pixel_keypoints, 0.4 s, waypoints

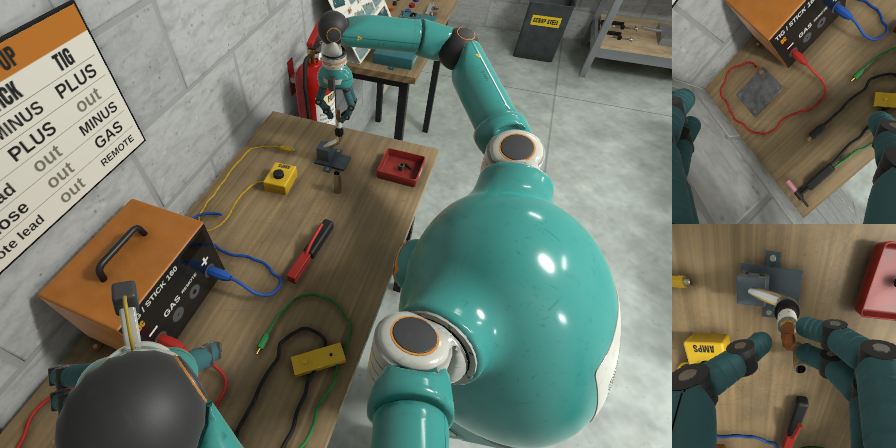R 2 -301 1091, 4 63 78, 97 15 -17, 18, tips 0 -18 146, 12 17 146, -12 17 146. L -207 152 424, -42 19 89, 89 -10 44, 126, tips 0 75 145, 12 -74 147, -12 -74 147. Base. Camera 840, -3 -63 -78

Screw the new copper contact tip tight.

R500276499498339491505333507t500500500i500500500m500500500 L304738499 B500500500
